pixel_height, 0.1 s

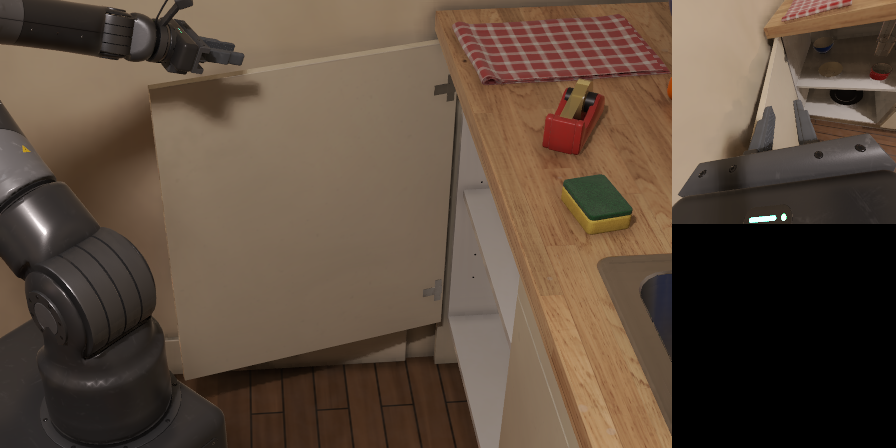R -182 827 1627, 80 40 46, 48 4 -88, 28. Camera 1260, 0 59 81, 100 1 0

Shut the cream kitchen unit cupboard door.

R201049428499503500500
